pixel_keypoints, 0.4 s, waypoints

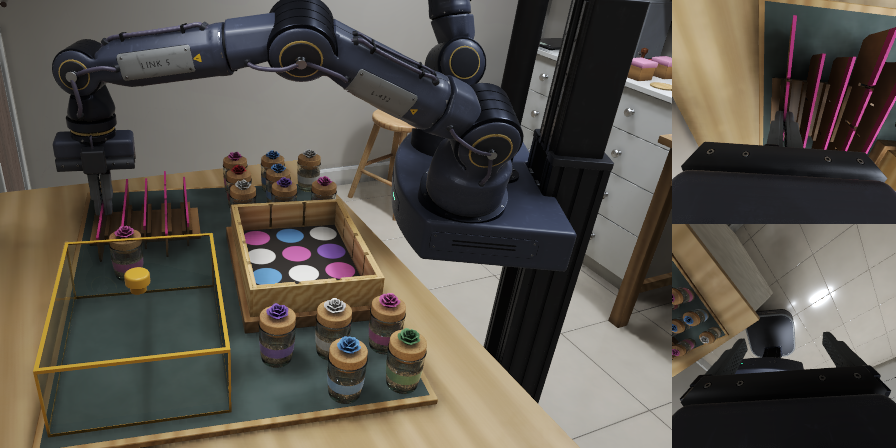R -85 -422 1286, -7 87 48, 6 -48 87, 110. L -373 -29 973, -7 87 49, 97 -7 25, 2. Base. Camera 1384, 7 -87 -48

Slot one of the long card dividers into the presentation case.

R461125500455212500463194500 L259329477274438478262439479 B500500500
